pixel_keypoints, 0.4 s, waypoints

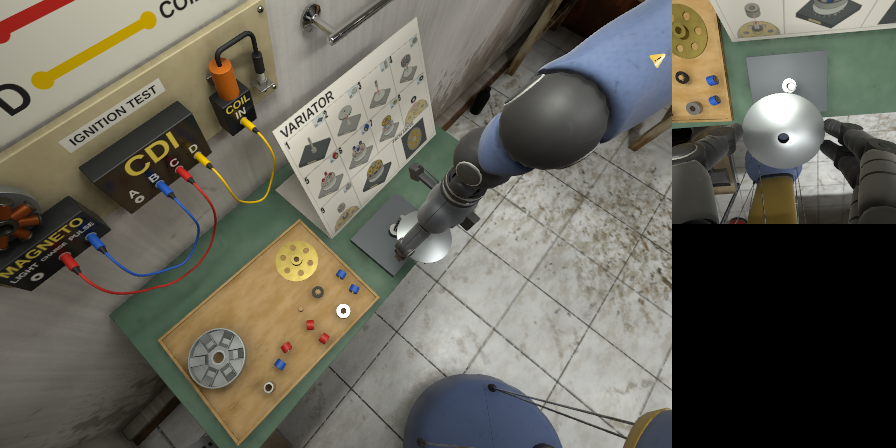R 176 19 661, -4 38 92, 77 -58 27, 102, tips 0 -65 177, 15 60 178, -15 60 178. Base. Camera 750, 4 -39 -92

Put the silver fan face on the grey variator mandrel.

R584439552551507546588461538t500517500i500487500m500486500 B500500500
